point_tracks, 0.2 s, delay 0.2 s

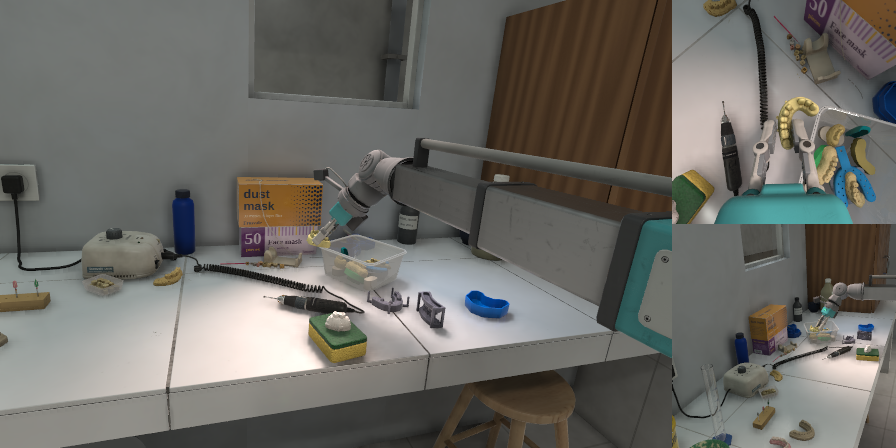R -32 29 868, -61 66 44, 40 -23 89, 17. Camera 377, 6 -96 -27
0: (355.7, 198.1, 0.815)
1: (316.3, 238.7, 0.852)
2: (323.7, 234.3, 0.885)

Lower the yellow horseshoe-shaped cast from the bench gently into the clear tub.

0: (386.3, 194.3, 0.875)
1: (350.3, 230.8, 0.925)
2: (354.2, 228.9, 0.942)
